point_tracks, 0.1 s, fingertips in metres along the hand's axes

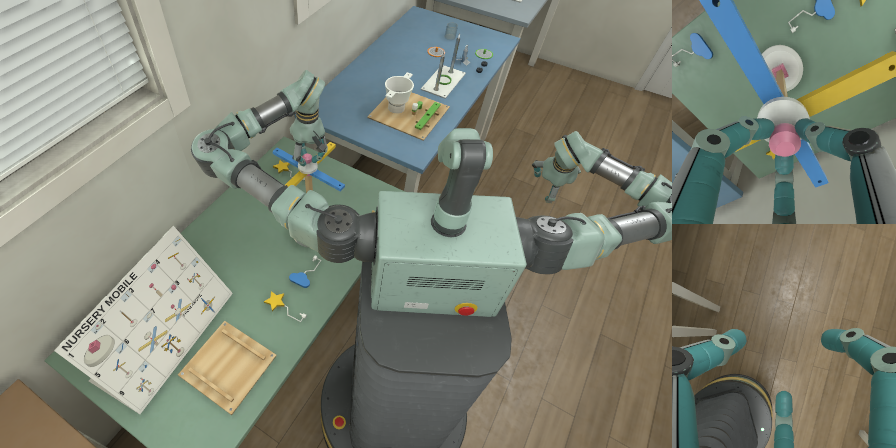R 651 -123 1391, 20 27 94, 69 64 -33, 77, tips 0 -46 146, 40 23 146, -41 24 147. L -83 -193 1339, -5 61 79, -55 65 -53, 23, tips 0 20 147, 17 -9 147, -17 -9 147. Base. Camera 1298, 0 -62 -79
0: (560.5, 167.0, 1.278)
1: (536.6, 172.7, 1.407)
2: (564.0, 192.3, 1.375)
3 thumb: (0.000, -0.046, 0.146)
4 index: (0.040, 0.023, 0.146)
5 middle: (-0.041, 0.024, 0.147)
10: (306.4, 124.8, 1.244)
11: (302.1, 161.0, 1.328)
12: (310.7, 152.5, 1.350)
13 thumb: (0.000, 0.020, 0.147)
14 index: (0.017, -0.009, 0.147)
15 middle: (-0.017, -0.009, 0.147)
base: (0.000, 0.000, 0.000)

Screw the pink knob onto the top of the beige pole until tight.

3 thumb: (0.000, -0.047, 0.146)
10: (306.2, 124.9, 1.244)
11: (303.4, 159.3, 1.332)
12: (309.1, 154.2, 1.346)
13 thumb: (0.000, 0.005, 0.140)
14 index: (-0.002, 0.001, 0.136)
15 middle: (0.002, 0.001, 0.136)
base: (0.000, 0.000, -0.001)
